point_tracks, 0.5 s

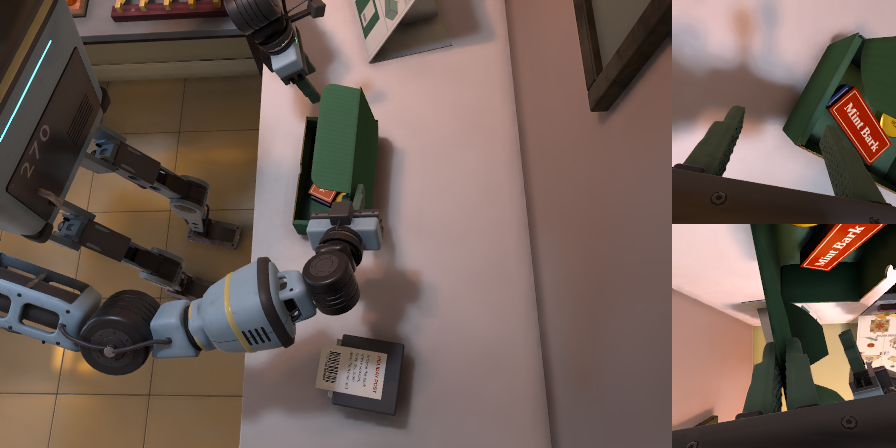R 34 -53 891, 19 -66 73, -96 3 28, 6. L -48 -275 1009, 42 37 83, 17 86 -47, 65. Base. Camera 1005, -9 -30 -95
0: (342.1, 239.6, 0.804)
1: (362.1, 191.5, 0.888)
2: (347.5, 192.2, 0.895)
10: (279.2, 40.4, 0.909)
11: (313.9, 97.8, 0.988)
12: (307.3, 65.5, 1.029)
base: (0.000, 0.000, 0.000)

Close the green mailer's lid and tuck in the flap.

0: (342.3, 239.8, 0.805)
1: (360.5, 191.9, 0.890)
2: (349.2, 192.4, 0.895)
10: (274.0, 26.6, 0.895)
11: (311.3, 86.6, 0.969)
12: (297.6, 60.1, 1.016)
